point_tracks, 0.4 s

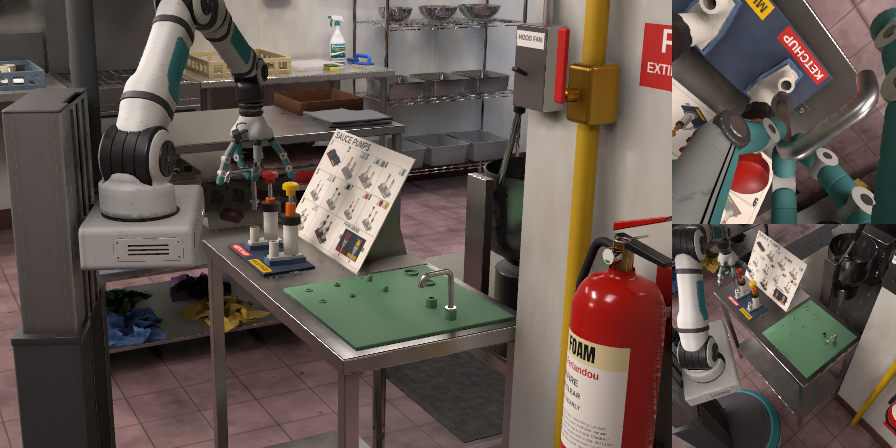R -204 -121 2373, 1 96 28, -34 -26 90, 6, tips 0 -11 146, 89 -29 145, 7 9 146, -6 8 146, -89 -29 145. Base. Camera 756, 0 -96 -28
0: (250.6, 125.6, 2.340)
1: (253.5, 175.0, 2.362)
2: (250.8, 172.7, 2.385)
3: (0.000, -0.011, 0.146)
4: (0.089, -0.029, 0.145)
5: (0.007, 0.009, 0.146)
6: (-0.006, 0.008, 0.146)
7: (-0.089, -0.029, 0.145)
base: (0.000, 0.000, 0.000)

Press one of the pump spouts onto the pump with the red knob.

0: (250.2, 140.6, 2.355)
1: (252.9, 189.4, 2.379)
2: (250.4, 187.2, 2.400)
3: (0.000, 0.010, 0.131)
5: (-0.006, -0.007, 0.133)
6: (0.005, -0.007, 0.133)
